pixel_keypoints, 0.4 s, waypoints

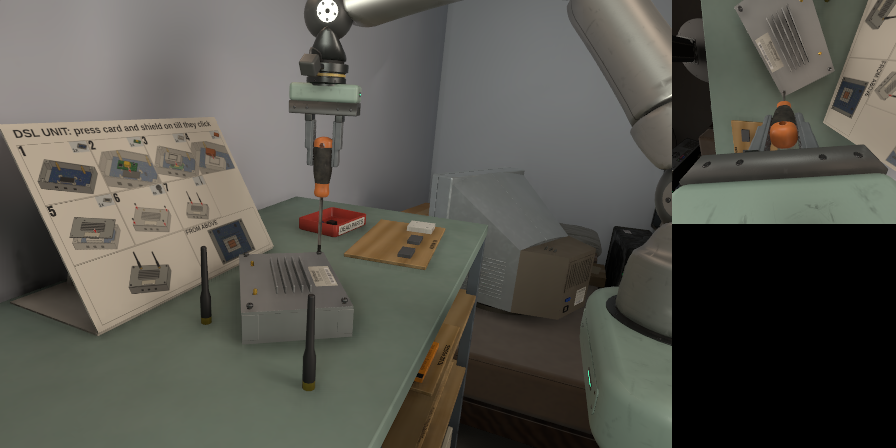R -22 -110 762, -5 96 27, -98 -9 16, 31. Base. Camera 322, 4 -96 -28

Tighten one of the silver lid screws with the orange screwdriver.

R490294499492407480482402517 B500499500
